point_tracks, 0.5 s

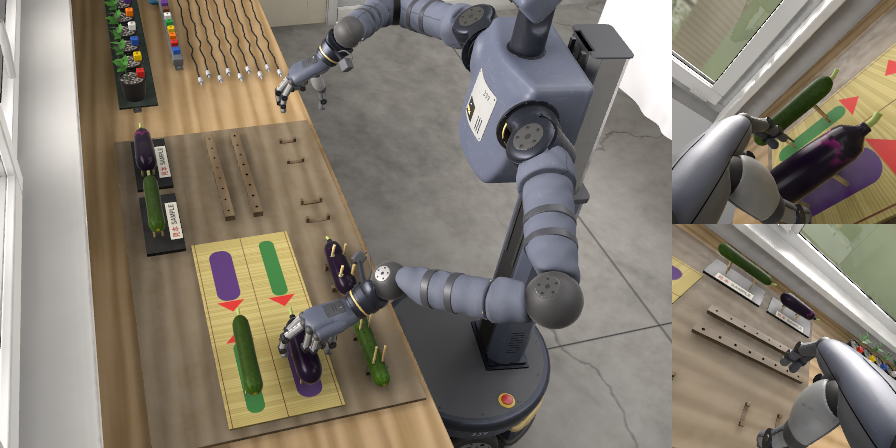R -83 -293 1855, -6 72 69, -99 4 -13, 80, tips 15 -1 124, 24 94 126, 7 94 125, -10 40 66, -21 40 59. L -58 245 1474, -32 80 51, 90 8 44, 81, tips 14 2 124, 24 -94 125, 6 -94 125, -10 -41 62, -22 -40 56. Base. Camera 2042, 6 -72 -69
0: (303.2, 62.8, 1.772)
1: (321.5, 104.4, 1.862)
2: (281.4, 105.2, 1.848)
3: (0.015, -0.001, 0.124)
4: (0.024, 0.094, 0.126)
5: (0.007, 0.094, 0.125)
6: (-0.010, 0.040, 0.066)
7: (-0.021, 0.040, 0.059)
10: (324.5, 302.1, 1.413)
11: (328.5, 347.7, 1.496)
12: (281.9, 347.4, 1.452)
13: (0.014, 0.002, 0.124)
14: (0.024, -0.094, 0.125)
15: (0.006, -0.094, 0.125)
16: (-0.010, -0.041, 0.062)
17: (-0.022, -0.040, 0.056)
base: (0.000, 0.000, 0.000)

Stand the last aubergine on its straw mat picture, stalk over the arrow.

0: (303.2, 62.7, 1.772)
1: (321.4, 104.4, 1.861)
2: (281.4, 105.1, 1.848)
4: (0.024, 0.094, 0.125)
10: (332.0, 284.1, 1.390)
11: (335.4, 331.4, 1.473)
12: (288.6, 330.6, 1.429)
13: (0.015, 0.001, 0.125)
14: (0.024, -0.095, 0.125)
16: (-0.010, -0.041, 0.065)
17: (-0.022, -0.040, 0.059)
